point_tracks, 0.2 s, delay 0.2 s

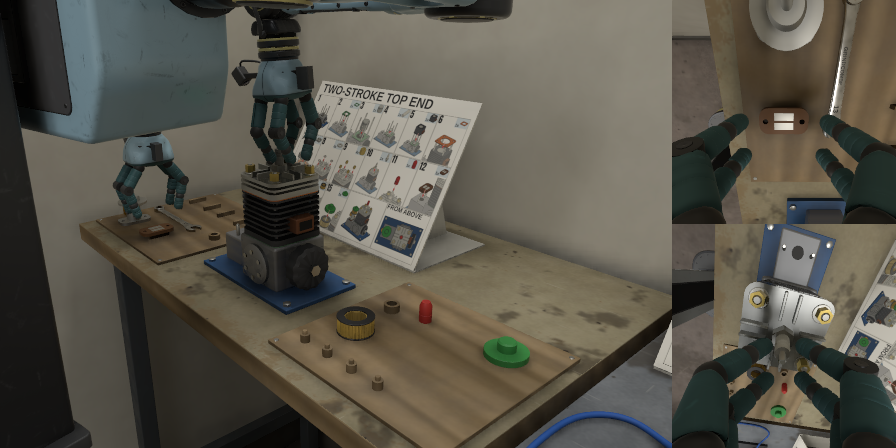R -71 -106 891, 7 95 30, 57 -28 77, 20, tips 19 -18 131, 19 18 131, -19 18 132, -19 -18 131. L -340 -36 1122, 0 94 34, 76 -22 61, 64, tips 18 40 131, 19 -40 131, -19 -40 131, -19 40 131. Base. Camera 412, 0 -94 -34
0: (279.6, 68.1, 0.855)
1: (278.8, 153.9, 0.875)
2: (295.7, 148.9, 0.906)
3: (0.019, -0.018, 0.131)
4: (0.019, 0.018, 0.131)
5: (-0.019, 0.018, 0.132)
6: (-0.019, -0.018, 0.131)
10: (145.6, 140.0, 1.081)
11: (173.5, 199.0, 1.147)
12: (131.0, 208.2, 1.096)
13: (0.018, 0.040, 0.131)
14: (0.019, -0.040, 0.131)
15: (-0.019, -0.040, 0.131)
16: (-0.019, 0.040, 0.131)
base: (0.000, 0.000, 0.000)

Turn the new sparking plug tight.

0: (280.8, 67.1, 0.863)
1: (294.2, 150.9, 0.891)
2: (285.4, 145.6, 0.925)
10: (145.5, 140.1, 1.081)
11: (173.4, 199.0, 1.148)
12: (130.8, 208.2, 1.096)
